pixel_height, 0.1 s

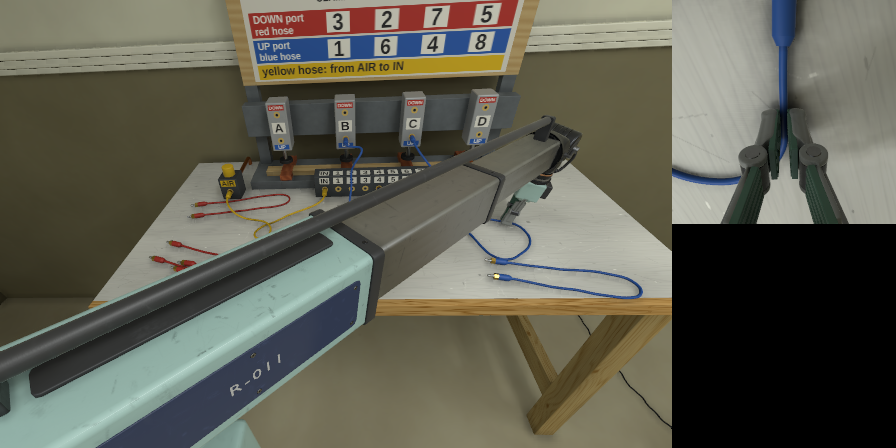R 438 544 680, -17 98 6, 31 0 95, 5. Base. Camera 563, -3 62 78, 100 5 0

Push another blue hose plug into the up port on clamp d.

R506217019500500500519 B500500500
